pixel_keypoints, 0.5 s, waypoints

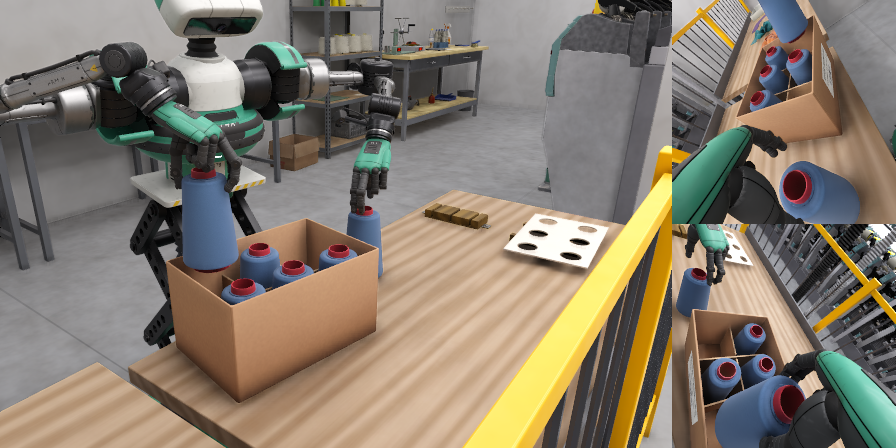R -219 -70 909, -1 93 36, 100 3 -4, 67, tips 15 6 125, 24 88 125, 6 89 125, -10 42 56, -22 42 51. L 64 -54 1236, 0 93 37, 31 -35 88, 90, tips 15 6 124, 24 -99 126, 6 -99 125, -10 -40 66, -21 -39 60. Base. Camera 597, 0 -93 -37

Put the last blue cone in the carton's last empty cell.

R362384527347487525388488526t501527498i499486500m500486498r500500500l501499501 L528411512532477504521497520t500490500i500509500m500509500r500500500l499500500 B500500500
